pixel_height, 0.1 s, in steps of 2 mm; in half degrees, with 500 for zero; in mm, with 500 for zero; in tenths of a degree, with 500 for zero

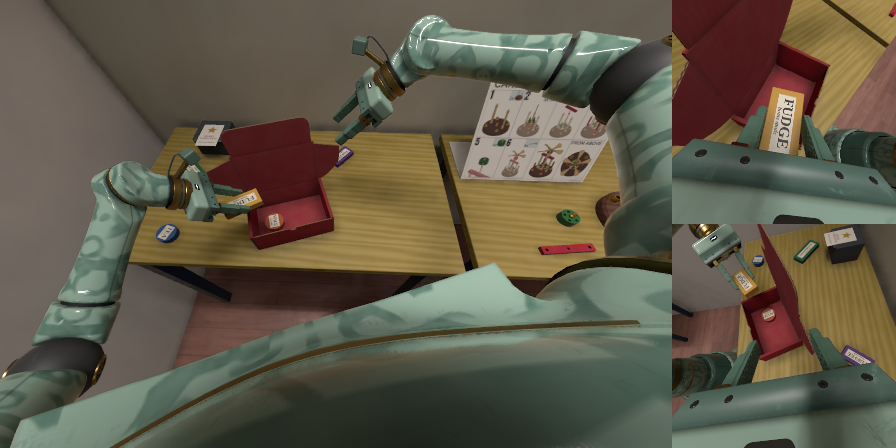R 10 343 451, -70 71 -5, -7 0 100, 70. L -240 462 327, 62 70 36, 50 0 -87, 47. Base. Camera 1417, 0 87 49, 100 0 0

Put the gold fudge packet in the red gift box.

R339127537 L260198470500509500499 B500500500
